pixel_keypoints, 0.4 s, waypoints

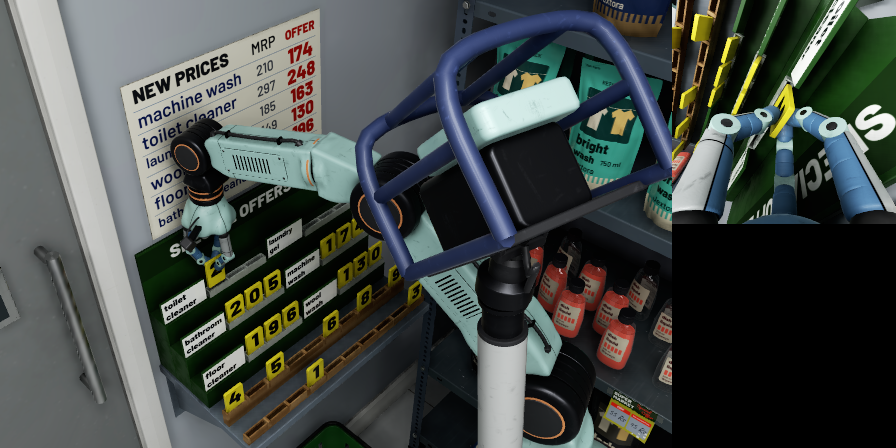R -227 67 1302, -3 77 64, -72 -46 52, 2, tips 0 -13 146, 6 4 146, -5 4 147. Base. Camera 1954, 0 -78 -63

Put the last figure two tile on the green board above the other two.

R373483506384562505374552507t500515492i484490489m518489488 B500500500
